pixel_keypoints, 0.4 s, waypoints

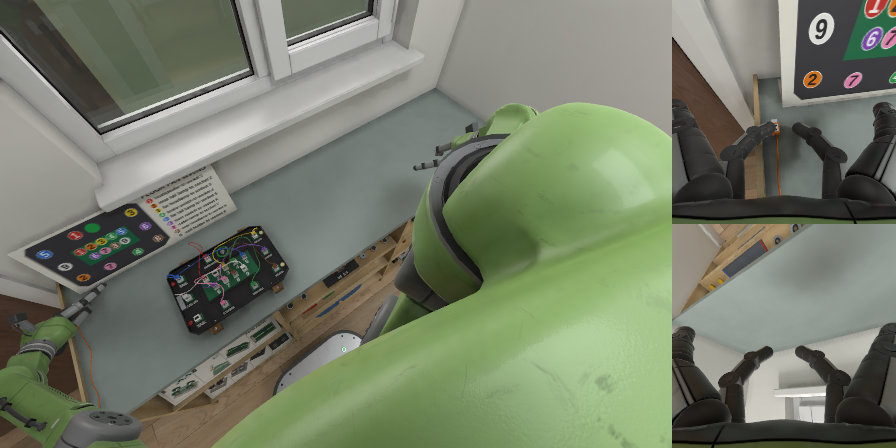R 323 -186 770, -7 -1 100, -99 12 -7, 126, tips 18 -98 131, 18 104 128, -18 21 146, -18 -22 147. L -723 216 734, -38 -43 82, 90 -38 21, 126, tips 18 98 131, 18 -104 128, -18 -18 147, -18 18 146. Base. Camera 789, 0 -49 -87

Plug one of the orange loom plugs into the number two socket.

R636383501636397501587405500t500500500i500500500m500500501r500500500 L216667521266600518207634519t500500500i500500500m500500500r500500500 B500500500
